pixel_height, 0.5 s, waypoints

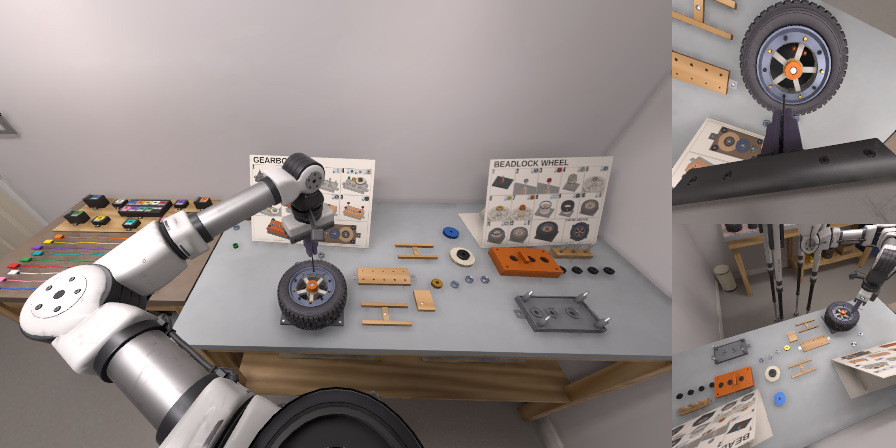R -63 460 412, 0 100 1, -85 0 -52, 2. Base. Head 0 42. Camera 628, 0 67 74, 100 0 0

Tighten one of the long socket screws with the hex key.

R311249167500632500498 B500500500
